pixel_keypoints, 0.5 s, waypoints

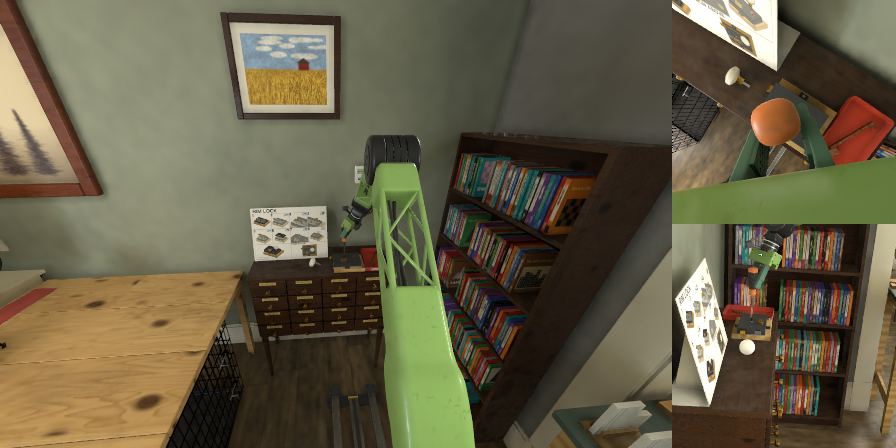R 46 63 1187, -33 67 67, 64 -36 68, 32. Camera 744, 0 -90 -43

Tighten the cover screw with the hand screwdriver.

R515494498507518512508516492
